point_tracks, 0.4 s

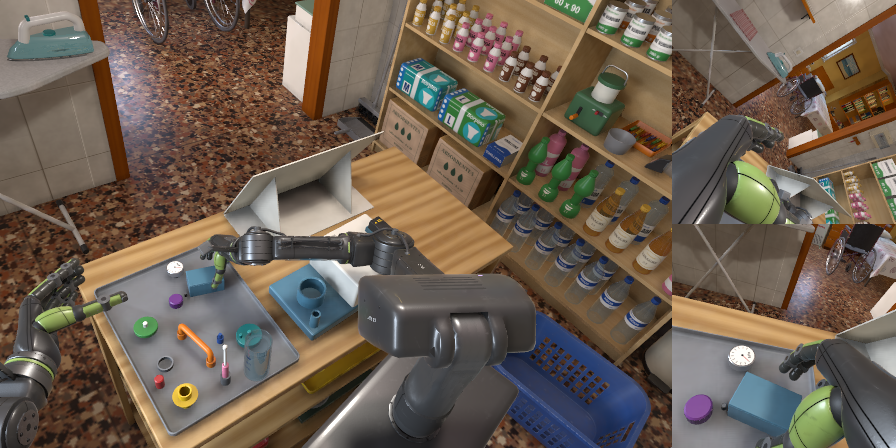R -303 110 1211, -45 69 56, -36 -72 59, 73, tips 15 3 125, 24 91 125, 6 91 125, -10 40 66, -21 39 60. L -352 85 729, 59 -51 62, 81 32 -50, 96, tips 15 12 123, 21 -106 124, 4 -106 125, -13 -107 122, -28 -104 102. Base. Camera 1060, 15 -69 -71
0: (226.2, 234.7, 1.144)
1: (214.0, 283.6, 1.183)
2: (205.8, 253.8, 1.239)
3: (0.015, 0.003, 0.125)
4: (0.024, 0.091, 0.125)
5: (0.006, 0.091, 0.125)
6: (-0.010, 0.040, 0.066)
7: (-0.021, 0.039, 0.060)
10: (11.7, 334.9, 0.654)
11: (117.0, 297.2, 0.700)
12: (72.0, 266.7, 0.758)
13: (0.015, 0.012, 0.123)
14: (0.021, -0.106, 0.124)
15: (0.004, -0.106, 0.125)
16: (-0.013, -0.107, 0.122)
17: (-0.028, -0.104, 0.102)
base: (0.000, 0.000, 0.000)

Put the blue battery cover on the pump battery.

0: (221.4, 240.2, 1.167)
1: (210.0, 288.1, 1.206)
2: (201.7, 258.8, 1.261)
6: (-0.010, 0.040, 0.067)
7: (-0.020, 0.039, 0.060)
10: (11.6, 334.8, 0.654)
11: (116.9, 297.1, 0.700)
12: (71.8, 266.7, 0.758)
